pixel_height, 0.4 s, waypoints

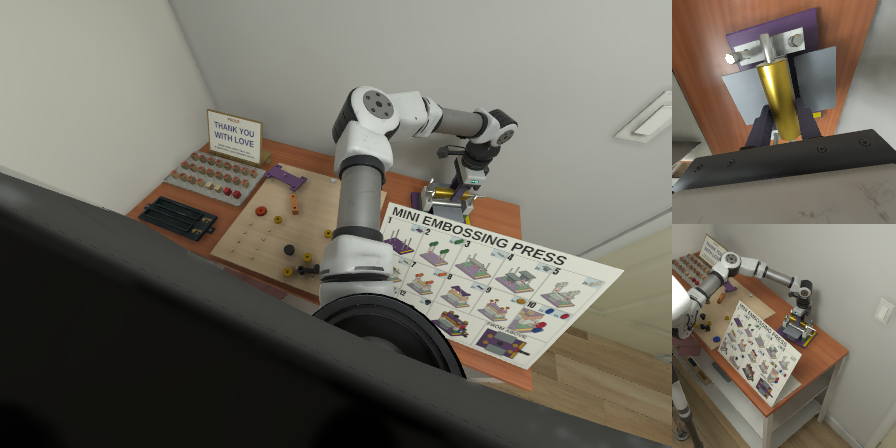R 370 540 481, 0 100 0, 13 0 99, 32. Base. Head 22 56. Camera 642, 0 83 56, 100 0 0

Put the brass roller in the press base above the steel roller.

R452194093500500500487 B500500500
